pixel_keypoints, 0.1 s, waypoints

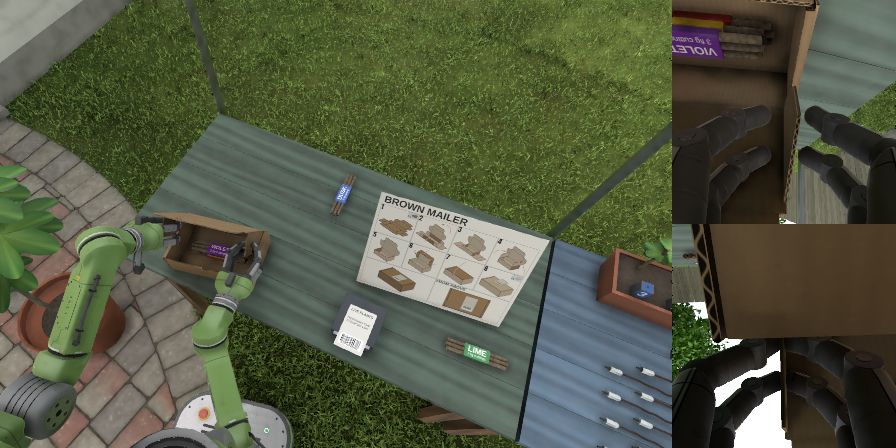R -232 66 1046, 26 -80 54, -96 -26 8, 0, tips 18 -7 144, 18 6 144, -18 6 144, -18 -6 144. L -451 12 1029, 11 -16 98, -98 -16 8, 25, tips 18 23 146, 18 -18 146, -18 -18 146, -18 20 146. Base. Camera 1079, 3 -48 -88

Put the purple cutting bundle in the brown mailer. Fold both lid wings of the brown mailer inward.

R397593501419537501409532501t500524484i500467477m500465474r500537473 L289518449311503456330511455t500500501i500497500m500497501r500502500 B500500500
